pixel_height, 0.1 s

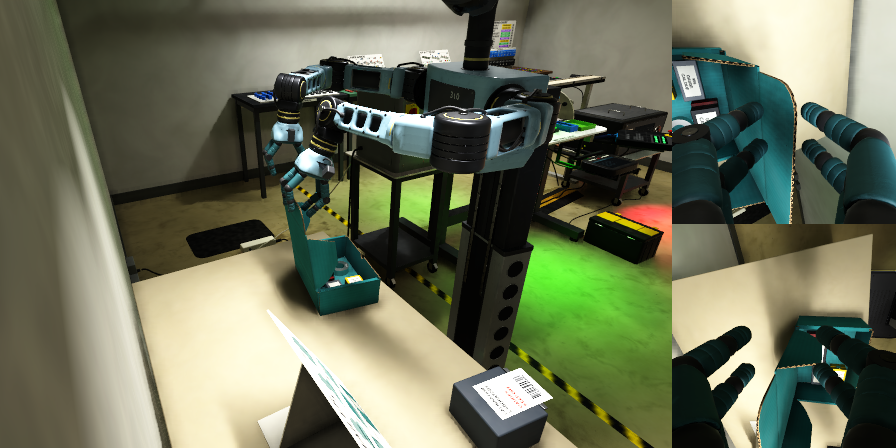R -147 400 1118, -13 99 -5, 93 14 33, 52, tips 19 -34 131, 19 34 131, -19 35 131, -19 -35 131. L -89 404 880, -40 91 -14, -85 -42 -30, 30, tips 18 21 131, 19 -25 131, -19 -23 131, -19 24 131. Base. Camera 689, 0 46 89, 100 1 0

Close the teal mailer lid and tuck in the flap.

R284168289500500500501t500500500i500500500m500500500r500500500 L298205285500500500492t500495500i500504500m500505500r500496500
